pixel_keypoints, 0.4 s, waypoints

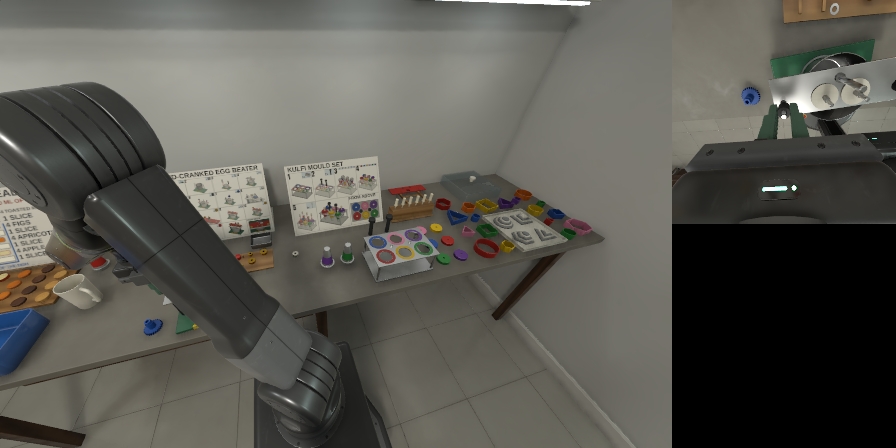R -477 180 626, 0 77 64, 96 -17 20, 17. Base. Camera 685, 0 -76 -65

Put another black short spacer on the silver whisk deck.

R310558519322603515342596519 B500500500
